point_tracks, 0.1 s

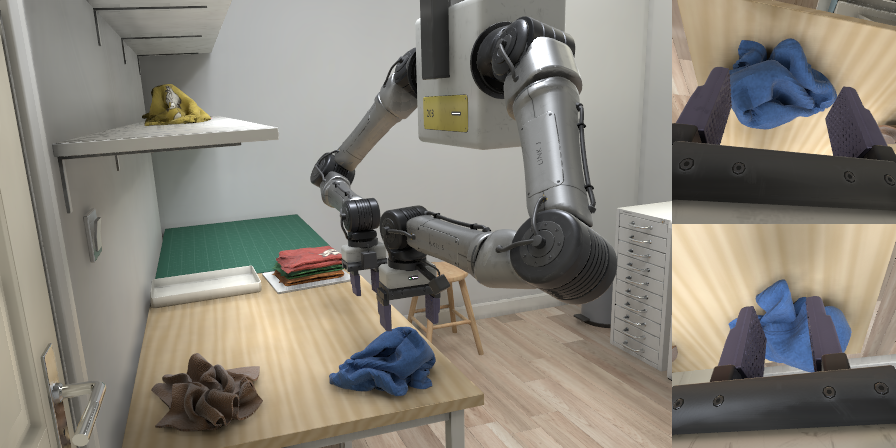R 71 149 1288, 8 98 16, 96 -11 24, 36. L 136 175 1026, 6 97 21, -97 11 -23, 80. Base. Camera 576, -6 -97 -22
0: (361.7, 236.5, 1.269)
1: (353.8, 288.7, 1.281)
2: (376.7, 285.3, 1.294)
10: (406.0, 254.9, 1.000)
11: (382.5, 321.1, 1.015)
12: (433.0, 313.0, 1.038)
base: (0.000, 0.000, 0.000)

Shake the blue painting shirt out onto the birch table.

0: (366.8, 246.7, 1.270)
1: (360.3, 299.5, 1.274)
2: (382.1, 296.2, 1.287)
10: (406.1, 254.9, 1.000)
11: (382.6, 321.1, 1.015)
12: (433.1, 313.0, 1.038)
